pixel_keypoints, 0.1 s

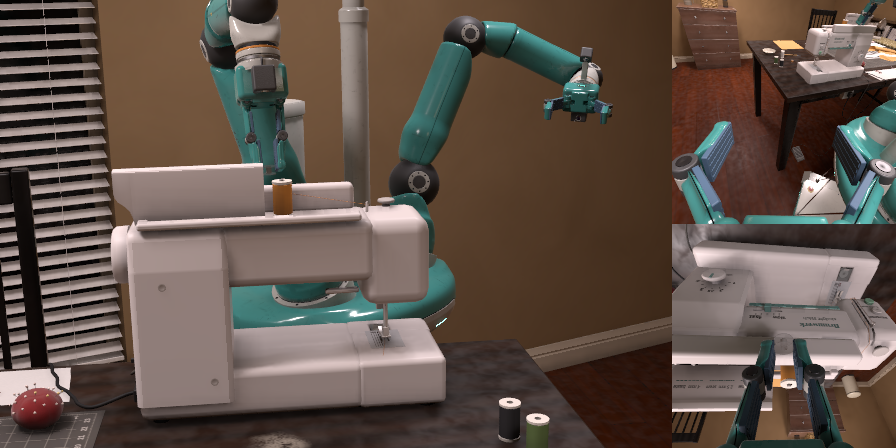R -96 -90 1330, 10 99 -9, 98 -9 19, 18. L 479 -215 1880, -32 45 -83, -95 -11 30, 96. Camera 542, -3 -97 -23

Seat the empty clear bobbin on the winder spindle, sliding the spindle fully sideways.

R390265478384392478407390477 L742308500
